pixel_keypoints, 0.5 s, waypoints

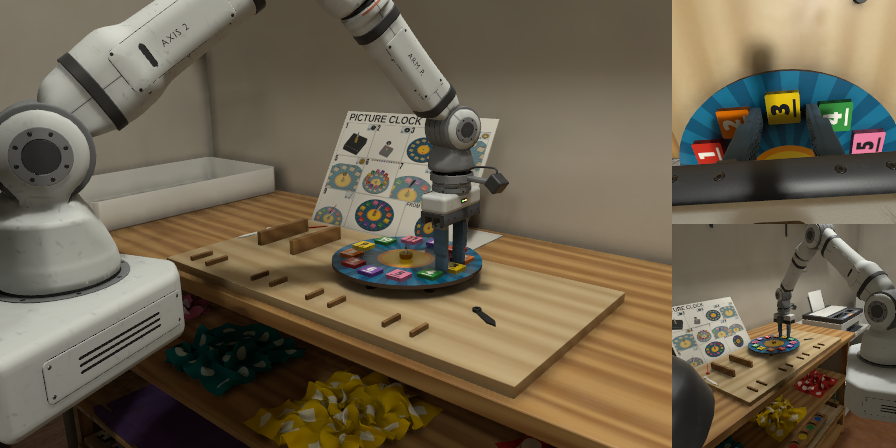R 195 60 1024, 4 96 27, -68 22 -70, 42. Base. Camera 1201, -3 -96 -27

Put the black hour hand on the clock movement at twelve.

R634435407643544399619551422 B500500500
